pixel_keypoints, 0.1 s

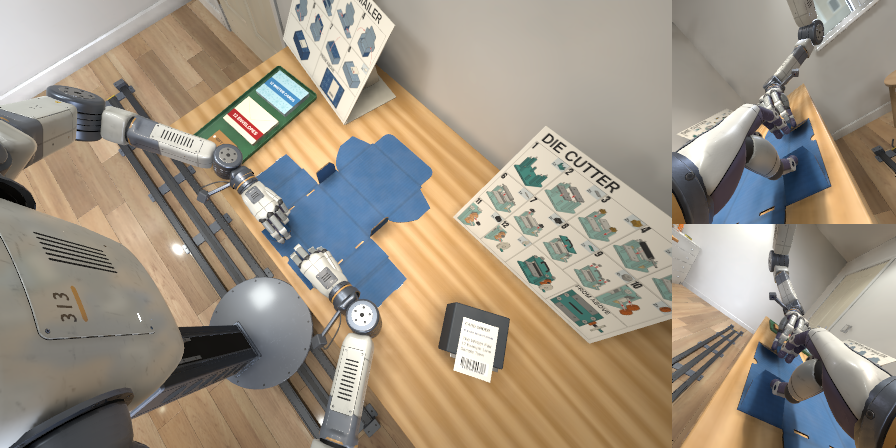R -78 97 766, -34 -17 92, -57 -74 -35, 36, tips 16 24 124, 24 75 125, 6 75 125, -10 40 66, -21 39 60. L -148 23 794, 45 67 60, -48 -38 79, 37, tips 16 -23 124, 24 -75 125, 6 -75 125, -10 -40 66, -21 -39 59. Base. Camera 798, -7 -31 -95

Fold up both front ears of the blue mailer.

R483579512477567511462541507t499491500i500500500m500500500r500500499l500500500 L417464511441505512449519504t500509501i500500500m500500500r500500500l500500500 B500500500
